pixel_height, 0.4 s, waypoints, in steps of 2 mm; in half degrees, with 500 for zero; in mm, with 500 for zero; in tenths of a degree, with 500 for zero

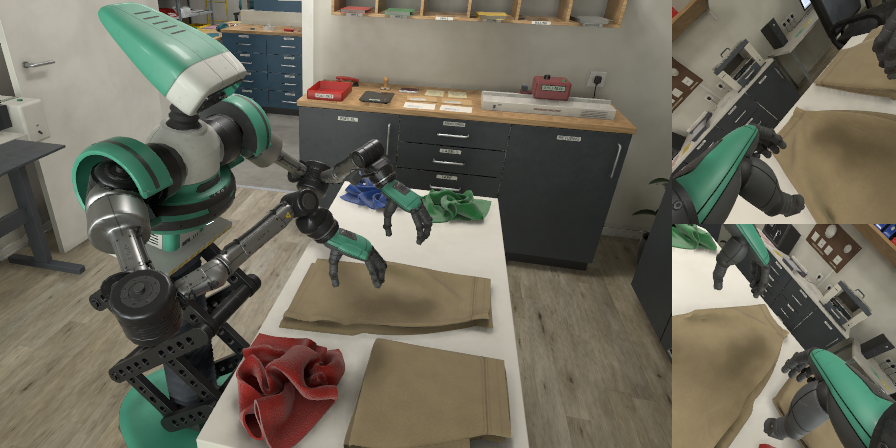R 54 597 874, 8 100 -2, 99 -7 12, 69, tips 15 5 125, 21 89 126, 4 89 125, -12 90 122, -27 90 109. L 184 597 1072, 8 100 -3, -84 8 53, 70, tips 15 -4 125, 21 -90 126, 4 -90 125, -13 -90 122, -28 -91 109. Base. Camera 1520, 1 47 88, 100 -2 0

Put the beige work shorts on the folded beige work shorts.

R362277462499501498501t500500500i500500500m500500500r500500500l500502500 L396224461500504500500t500500500i500501500m500500500r500500500l500500500 B500500500
